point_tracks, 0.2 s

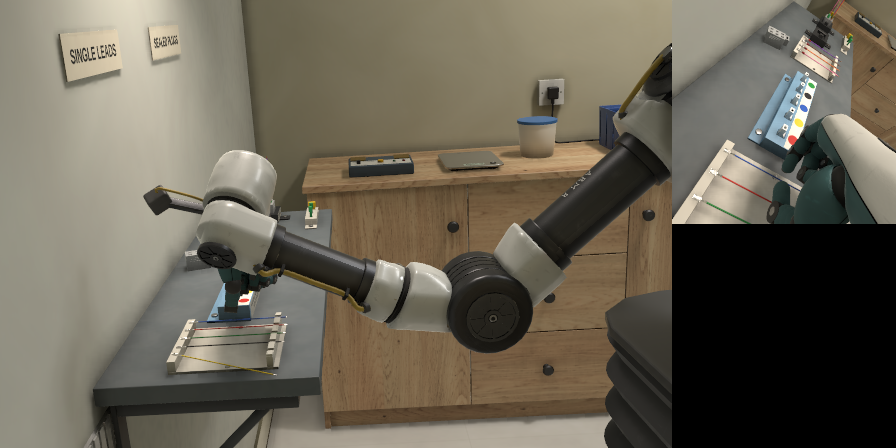R -138 116 995, -8 96 28, 1 -28 96, 3, tips 18 34 107, 18 60 108, 6 44 74, -10 40 66, -22 39 60. Base. Camera 1267, -7 -96 -28
0: (237.5, 223.7, 0.962)
1: (232.5, 311.2, 0.984)
2: (235.0, 304.7, 1.006)
3: (0.018, 0.034, 0.107)
4: (0.018, 0.060, 0.108)
5: (0.006, 0.044, 0.074)
6: (-0.010, 0.040, 0.066)
7: (-0.022, 0.039, 0.060)
base: (0.000, 0.000, 0.000)

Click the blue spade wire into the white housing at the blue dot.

0: (238.7, 226.5, 0.966)
1: (233.9, 313.6, 0.989)
2: (236.3, 307.0, 1.011)
3: (0.018, 0.034, 0.106)
7: (-0.022, 0.040, 0.059)
